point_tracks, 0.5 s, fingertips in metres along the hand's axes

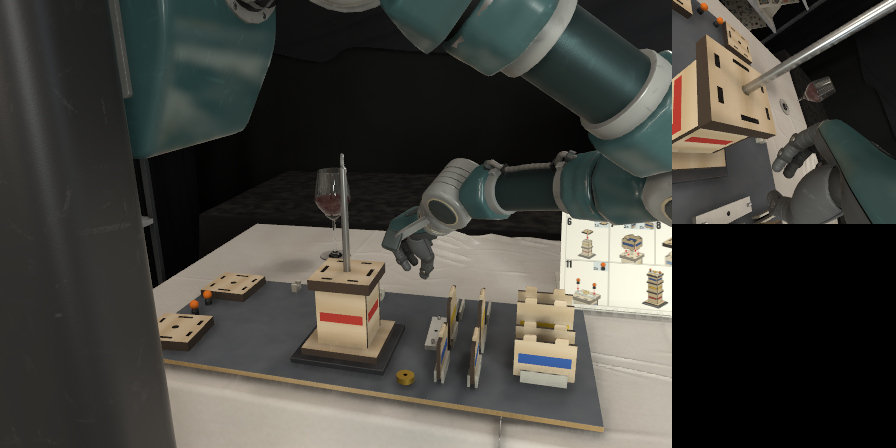R 134 71 910, 22 76 61, -54 -43 73, 20, tips 15 30 123, 24 64 125, 6 65 125, -10 40 66, -21 39 59. Base. Camera 498, -5 -96 -29
0: (405.2, 209.8, 0.836)
1: (423.7, 271.7, 0.895)
2: (408.1, 260.2, 0.924)
3 thumb: (0.015, 0.030, 0.123)
4 index: (0.024, 0.064, 0.125)
5 middle: (0.006, 0.065, 0.125)
6 ring: (-0.010, 0.040, 0.066)
7 little: (-0.021, 0.039, 0.059)
base: (0.000, 0.000, 0.000)

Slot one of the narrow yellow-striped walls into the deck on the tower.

0: (421.0, 229.4, 0.827)
1: (443.9, 277.6, 0.904)
2: (422.3, 269.8, 0.925)
3 thumb: (0.015, 0.028, 0.124)
4 index: (0.024, 0.064, 0.126)
5 middle: (0.006, 0.064, 0.126)
